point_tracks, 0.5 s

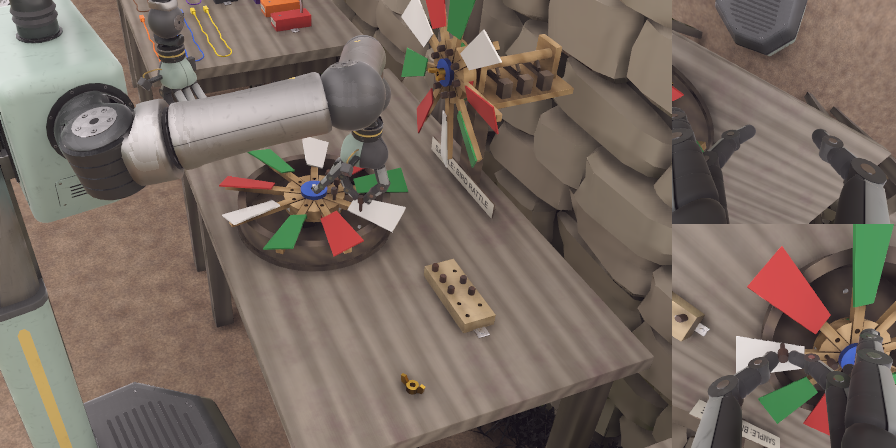R 51 -60 1513, -5 76 65, -93 -28 26, 9, tips 0 -15 145, 23 88 141, 0 12 146, -23 78 145. L -358 -251 1735, 3 80 59, -70 -40 59, 65, tips 0 42 145, 23 -103 129, 0 -41 146, -23 -102 129. Base. Camera 1049, 1 -77 -63
0: (364.6, 144.7, 1.435)
1: (366.9, 195.5, 1.509)
2: (353.6, 191.7, 1.517)
3: (0.000, -0.015, 0.145)
4: (0.023, 0.088, 0.141)
5: (0.000, 0.012, 0.146)
6: (-0.023, 0.078, 0.145)
10: (173.5, 67.9, 1.664)
11: (171.3, 109.8, 1.760)
12: (192.5, 121.5, 1.710)
13: (0.000, 0.042, 0.145)
14: (0.023, -0.103, 0.129)
15: (0.000, -0.041, 0.146)
16: (-0.023, -0.102, 0.129)
base: (0.000, 0.000, 0.000)

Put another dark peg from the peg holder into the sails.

0: (323.0, 136.8, 1.480)
1: (325.1, 186.0, 1.554)
2: (316.3, 183.5, 1.560)
3: (0.000, -0.006, 0.142)
4: (0.023, 0.089, 0.140)
5: (0.000, 0.000, 0.141)
10: (173.4, 67.8, 1.664)
11: (171.2, 109.7, 1.760)
12: (192.5, 121.4, 1.710)
16: (-0.023, -0.102, 0.130)
